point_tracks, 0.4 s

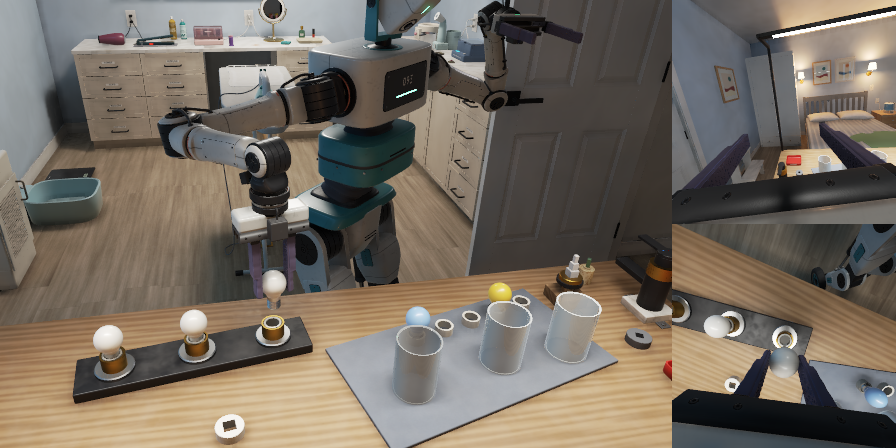R -118 119 1001, -2 89 46, 90 -19 39, 49. L 523 -446 1266, 35 51 -78, -93 13 -33, 128. Base. Camera 735, 2 -88 -48
0: (270.2, 229.8, 0.945)
1: (255.2, 290.0, 0.987)
2: (289.6, 281.6, 1.014)
10: (521.9, 25.7, 1.360)
11: (528.3, 37.0, 1.241)
12: (577.6, 36.4, 1.291)
base: (0.000, 0.000, 0.000)

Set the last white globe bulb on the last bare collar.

0: (270.8, 233.0, 0.948)
1: (257.2, 292.2, 0.992)
2: (288.7, 284.0, 1.017)
10: (522.0, 25.8, 1.360)
11: (528.3, 37.0, 1.242)
12: (577.6, 36.5, 1.291)
